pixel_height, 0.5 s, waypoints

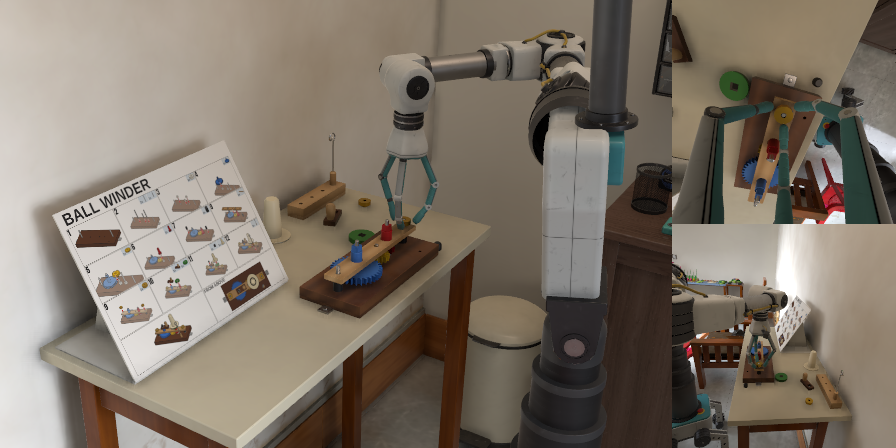R 148 792 1702, 0 100 0, 68 0 -74, 37, tips 0 -25 200, 21 12 199, -21 12 199. Base. Camera 869, 0 43 90, 100 -1 0

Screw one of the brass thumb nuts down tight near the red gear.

R403218077500354501501t500500500i499500500m500500500 B500500500
